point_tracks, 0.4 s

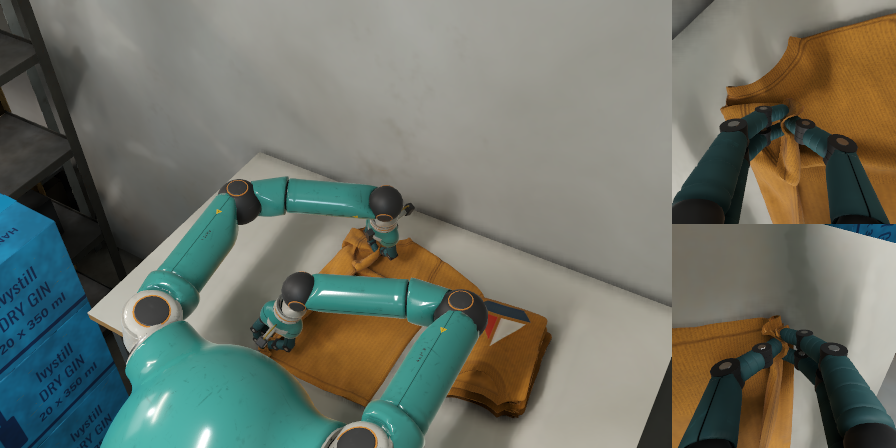R -143 246 1612, -33 51 79, -80 -60 5, 0, tips 0 -10 145, 12 3 147, -12 1 146. L 104 54 1781, 1 41 91, 55 76 -35, 0, tips 0 9 145, 12 -3 146, -12 -4 146. Camera 1327, -5 -72 -70
0: (282.6, 316.0, 1.518)
1: (270.5, 342.7, 1.612)
2: (263.0, 337.0, 1.613)
3: (0.000, -0.010, 0.145)
4: (0.012, 0.003, 0.147)
5: (-0.012, 0.001, 0.146)
10: (382.2, 225.1, 1.672)
11: (382.4, 249.4, 1.778)
12: (377.4, 242.8, 1.785)
13: (0.000, 0.009, 0.145)
14: (0.012, -0.003, 0.146)
15: (-0.012, -0.004, 0.146)

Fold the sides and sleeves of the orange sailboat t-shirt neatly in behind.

0: (283.3, 317.3, 1.519)
1: (270.9, 343.8, 1.614)
2: (263.4, 338.1, 1.615)
3: (0.000, 0.019, 0.128)
4: (0.012, -0.019, 0.133)
5: (-0.012, -0.021, 0.133)
10: (385.9, 227.4, 1.676)
11: (383.6, 251.8, 1.782)
12: (378.8, 245.1, 1.788)
13: (0.000, -0.019, 0.128)
14: (0.012, 0.020, 0.133)
15: (-0.012, 0.018, 0.134)
